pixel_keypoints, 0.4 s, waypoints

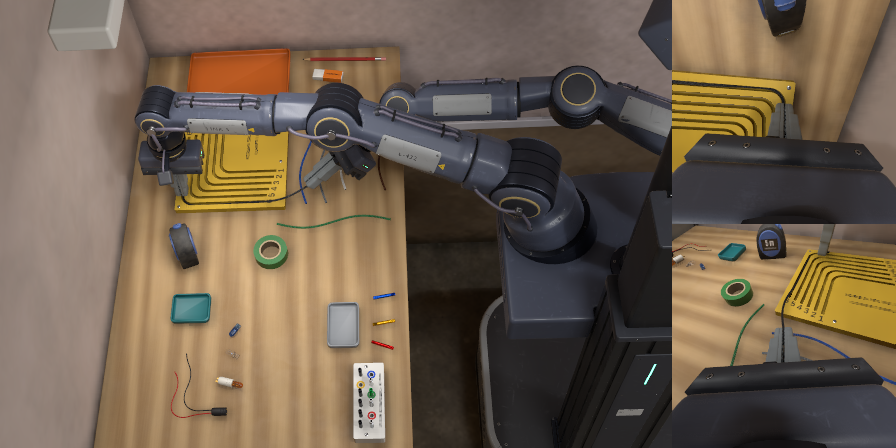R -45 -83 1792, -72 61 34, -41 -76 50, 2. L -298 -68 1817, 5 57 82, -100 2 4, 1. Camera 2368, -8 -51 -85

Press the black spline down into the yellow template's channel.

R514386501467445501464435499 L336373506342432506350432506
